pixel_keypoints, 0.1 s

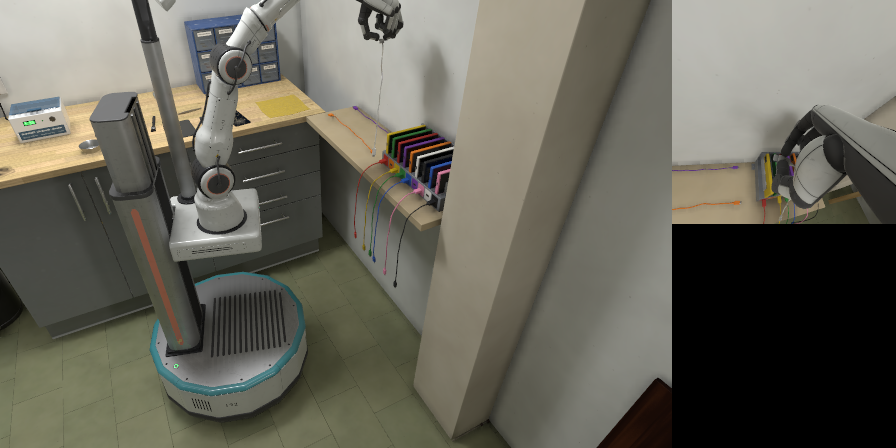R 146 -586 1426, 7 69 72, 100 -1 -9, 1, tips 24 50 155, 26 81 158, 9 64 89, -14 61 79, -32 59 72. Base. Camera 1728, -1 -79 -61

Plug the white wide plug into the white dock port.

R545165516544223515547222516t501510495i502491495m500500500r500500500l500500500 B500500500
